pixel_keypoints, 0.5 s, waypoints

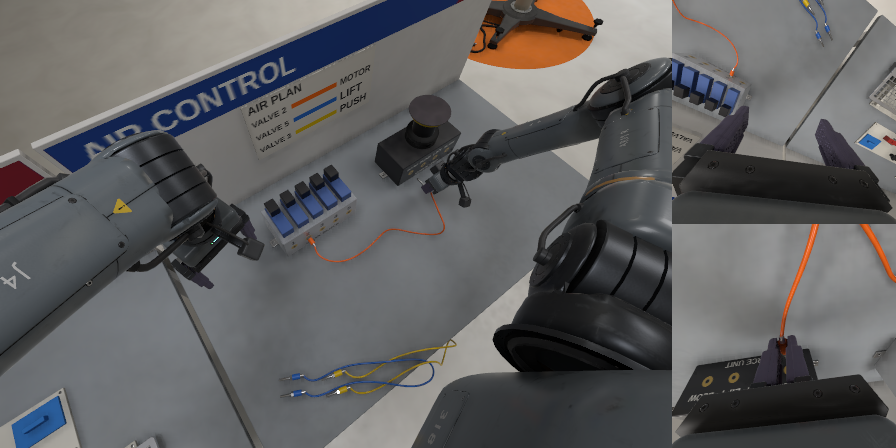R 296 -118 987, -20 17 96, -81 53 -26, 13. L -186 56 529, 0 44 90, -59 72 -35, 94. Base. Camera 896, 0 -44 -90

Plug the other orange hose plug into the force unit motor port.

R606420515589436512584440515 L363502500 B500500500
